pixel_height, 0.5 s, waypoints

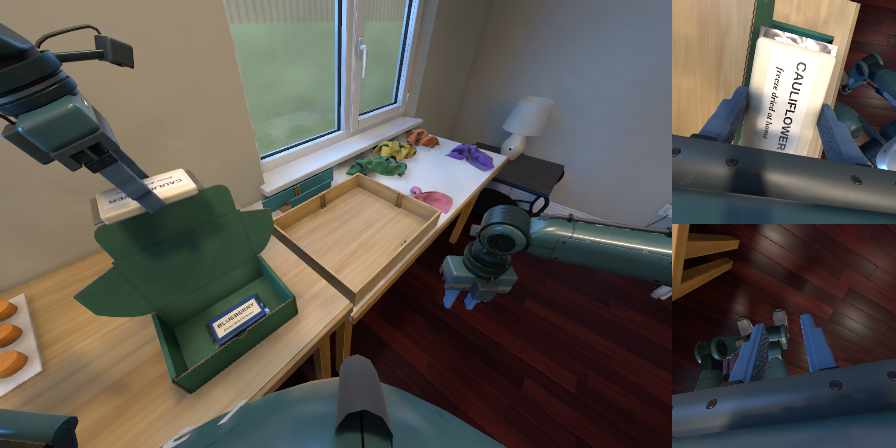R 262 456 268, 1 100 0, 100 -1 -8, 34. L -261 177 273, 19 97 18, 67 1 -75, 69. Base. Camera 527, 0 66 75, 100 0 0

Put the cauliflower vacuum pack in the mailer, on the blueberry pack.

R458301072 L193264238499501499494 B500500500
